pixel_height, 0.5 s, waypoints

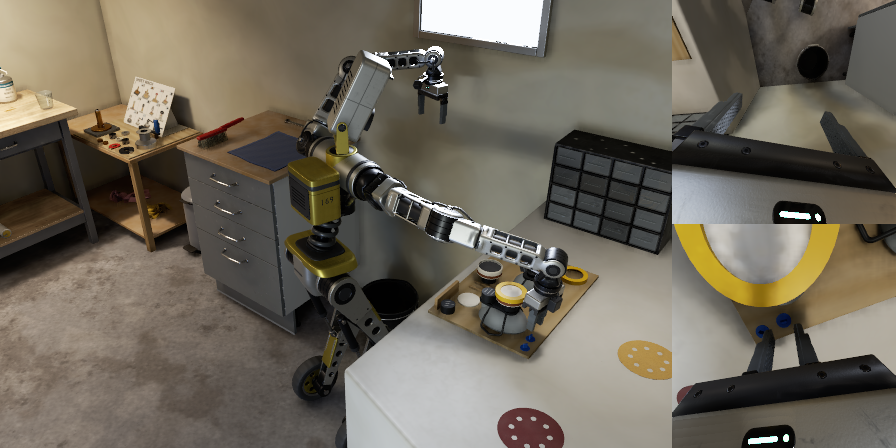R 498 1091 1317, -8 99 10, 77 0 64, 28. L 312 788 2107, 0 100 0, -51 0 86, 110. Base. Camera 1160, -2 50 86, 100 4 0

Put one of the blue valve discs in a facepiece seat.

R534325059500500500500 L431115372
